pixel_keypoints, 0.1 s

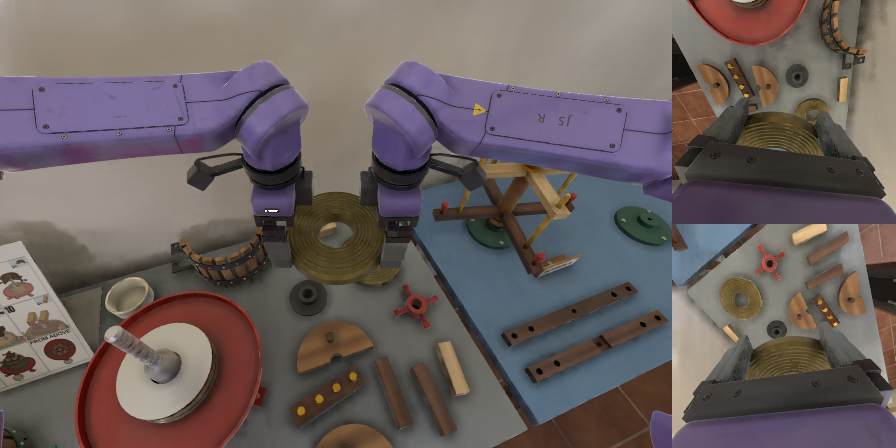R 78 13 495, 1 62 79, 1 79 -62, 94. L -78 12 496, -2 61 79, 1 -79 61, 94. Base. Head 0 52. Camera 760, 0 -62 -79

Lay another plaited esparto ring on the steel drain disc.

R558425495544469497551559498 L440424496454468497448558495 B500500500 E500499
